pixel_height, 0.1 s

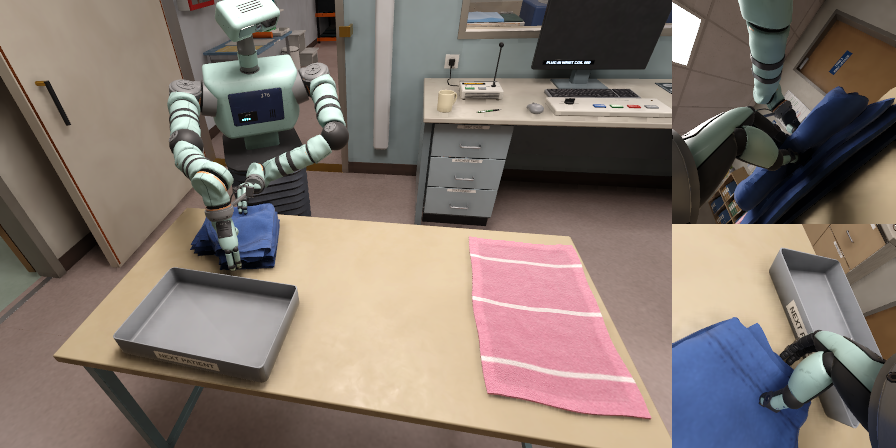R -285 607 692, -7 95 32, 20 33 -92, 53, tips 12 6 104, 17 72 105, 3 72 105. L -302 595 870, -1 50 -86, 0 86 50, 2, tips 12 -30 105, 18 -44 106, 3 -44 107. Base. Camera 653, -3 60 80, 100 5 0

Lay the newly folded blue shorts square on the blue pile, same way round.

R235253045500500500501t500500500i500500500m500500500 L242210058500500500498t507456470i496532480m502517489 B500500500
